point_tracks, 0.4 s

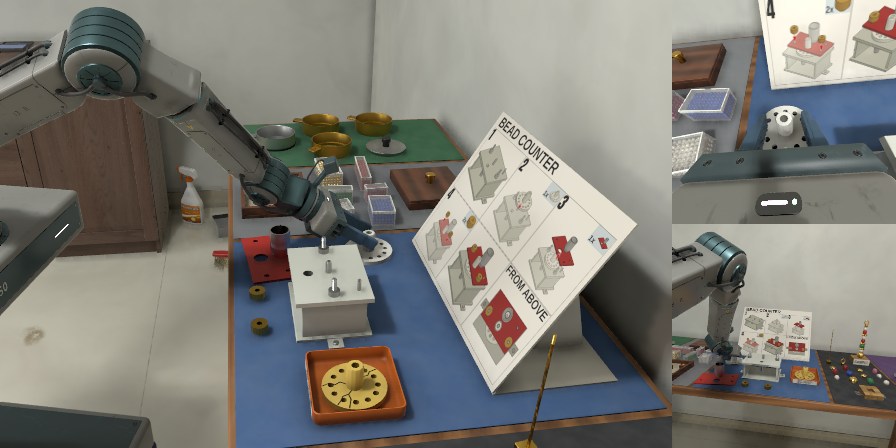R 59 20 1187, 81 43 39, 15 48 -86, 48. Camera 636, 2 -87 -49
0: (313.6, 205.5, 1.140)
1: (362.5, 225.0, 1.216)
2: (369.6, 243.0, 1.157)

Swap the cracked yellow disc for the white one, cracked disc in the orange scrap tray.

0: (317.1, 210.1, 1.145)
1: (365.6, 229.2, 1.221)
2: (372.8, 247.3, 1.162)
